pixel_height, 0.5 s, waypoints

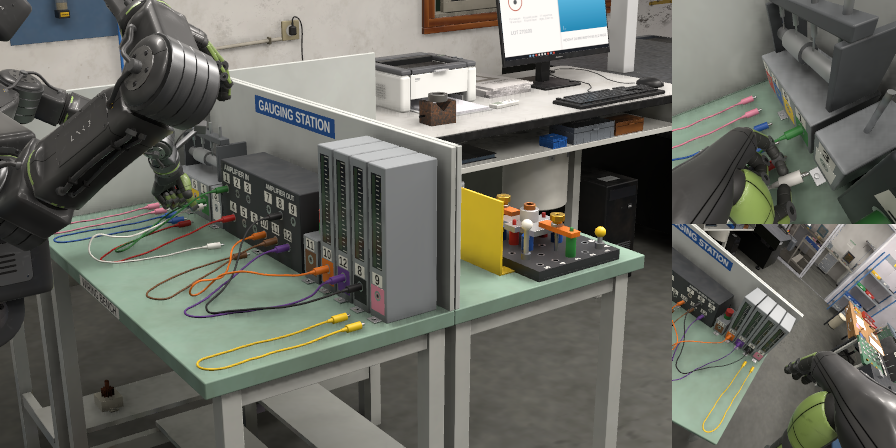R -232 270 1432, 0 100 0, 85 0 53, 96, tips 15 -12 123, 21 106 124, 4 106 125, -13 107 122, -28 104 102. L -334 664 2136, 43 90 4, 46 -18 -87, 2, tips 16 -34 106, 21 -57 109, 6 -45 63, -10 -43 56, -22 -42 51. Base. Camera 710, -1 31 95, 100 3 0

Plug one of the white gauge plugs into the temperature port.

R178095440500500500500 L198213039500500500498t501494497i500507495m500500499r500500500l500500500 B500500500
